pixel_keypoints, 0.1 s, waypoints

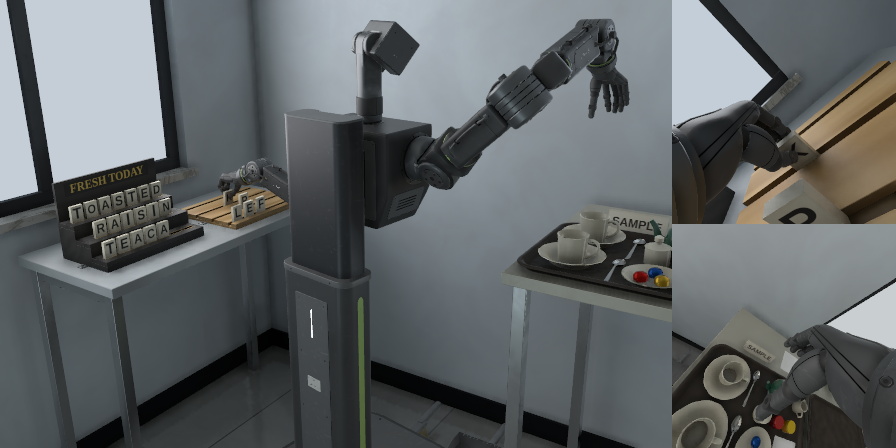R 611 -260 1636, 2 95 32, 70 -24 67, 81, tips 13 -10 103, 18 89 104, 3 90 105, -11 90 102, -24 88 86. L -373 -104 2445, -36 76 55, 73 59 -35, 9, tips 13 -26 105, 20 -47 106, 6 -47 106, -8 -34 55, -18 -33 50. Base. Camera 713, -3 -95 -32

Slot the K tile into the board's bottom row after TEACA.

R767251500752335500772326500 L401413501393456501390452500t502483494i498506497m499505497r500500498l500500498 B500500500
